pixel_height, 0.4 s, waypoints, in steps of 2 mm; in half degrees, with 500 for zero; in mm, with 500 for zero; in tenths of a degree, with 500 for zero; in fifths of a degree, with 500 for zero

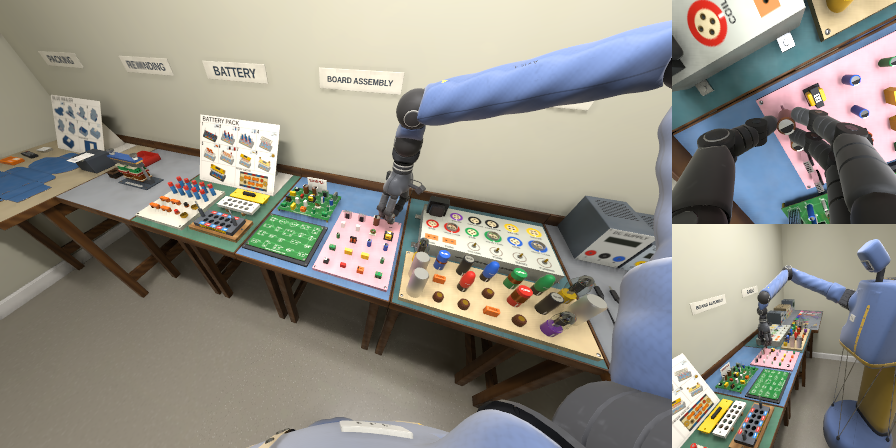R 201 528 612, 0 100 0, -76 0 -65, 15, tips 0 -20 177, 15 18 179, -15 18 178. Base. Head -7 43. Camera 1425, 0 69 73, 100 0 0

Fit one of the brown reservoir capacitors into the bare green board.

R367205464500500500485t500503499i500498499m500498500 B500500500 E501500
